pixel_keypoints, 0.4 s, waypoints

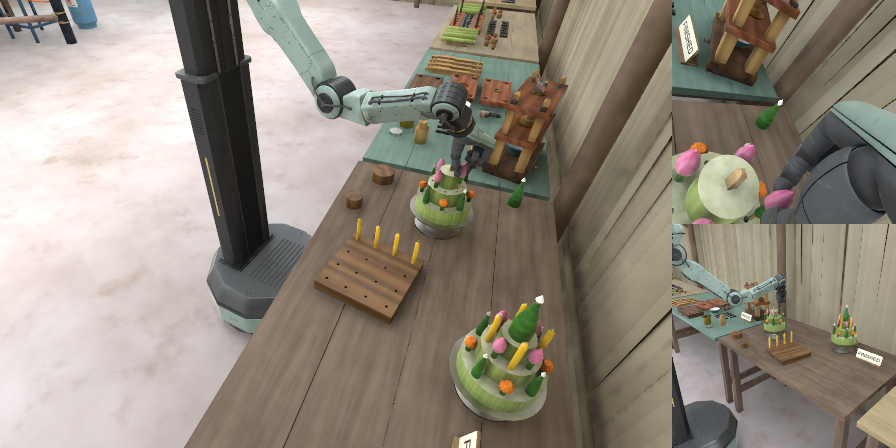R 363 -153 1100, -2 75 66, 91 -26 32, 5, tips 20 38 148, 21 72 150, 8 53 79, -14 50 71. Base. Camera 847, 2 -75 -66

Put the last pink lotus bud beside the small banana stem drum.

R635366508622424509627422506t501506499i501495499m500500500r500500500 B500500500
